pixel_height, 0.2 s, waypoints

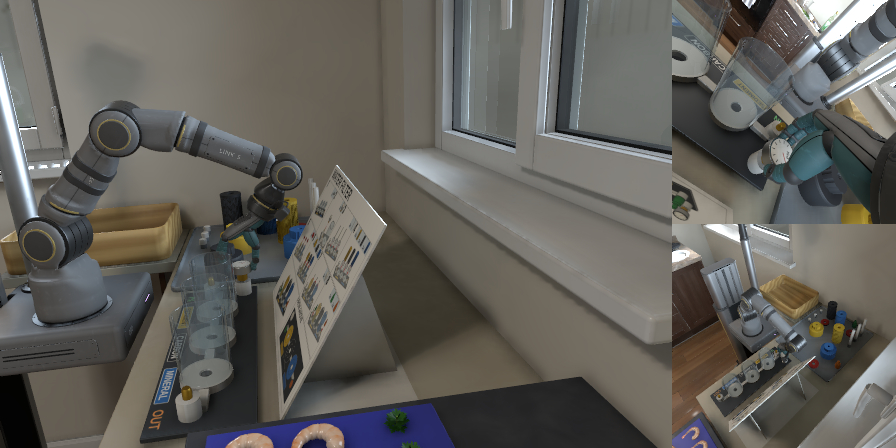R -216 376 962, 0 100 0, -100 0 -8, 35, tips 13 16 104, 18 63 105, 3 64 105. Base. Camera 449, -2 29 96, 100 5 0

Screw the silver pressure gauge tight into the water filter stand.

R240265073500521500484t502525492i499482495m501490498
